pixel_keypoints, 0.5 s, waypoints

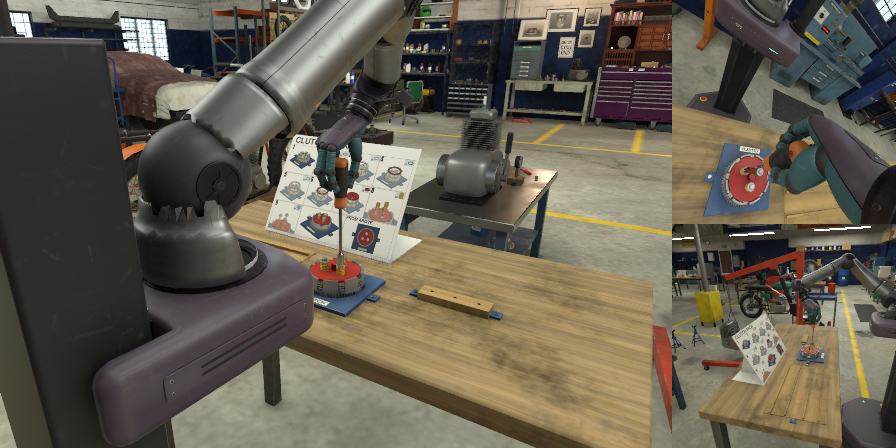R 10 -81 942, 1 94 35, -81 21 -54, 26, tips 15 25 124, 23 64 125, 6 67 125, -10 40 61, -21 40 55. Base. Camera 489, 0 -94 -34

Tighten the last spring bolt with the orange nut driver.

R505349500510440478499437523t501517496i499493498m500492497r500501496l500501497
